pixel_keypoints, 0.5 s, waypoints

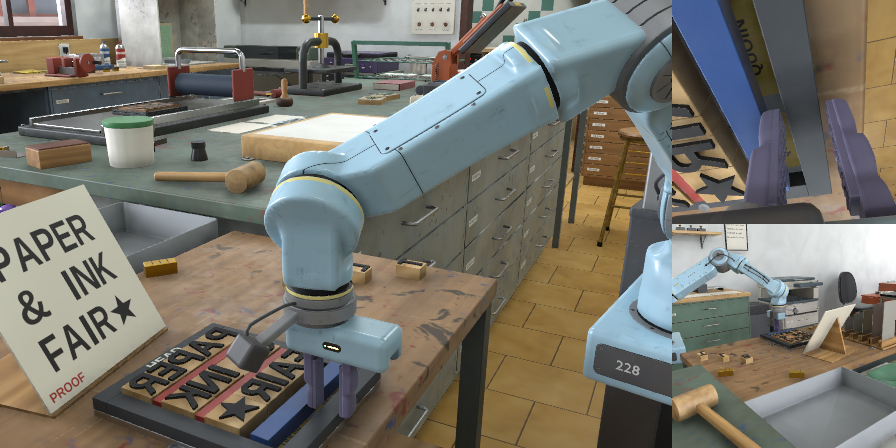R -15 169 639, 0 95 30, 88 14 -46, 24. Base. Camera 388, 0 -95 -30

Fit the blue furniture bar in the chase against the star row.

R475583507457742507495759507 B500500500
